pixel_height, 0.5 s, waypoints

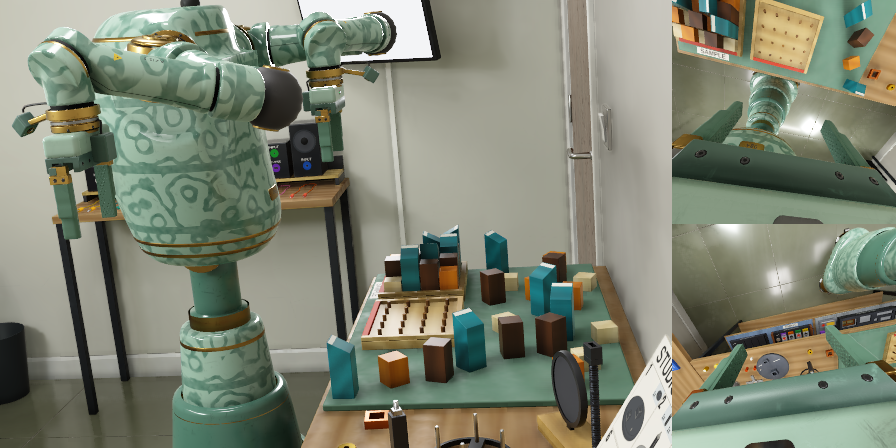R -357 240 1212, 0 100 0, 16 0 99, 110. L -32 255 1717, 0 100 0, -16 0 -99, 110. Base. Camera 638, -2 23 97, 99 10 0

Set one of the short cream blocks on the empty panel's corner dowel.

R090217399500500500500 L331148384500500500500 B506483490
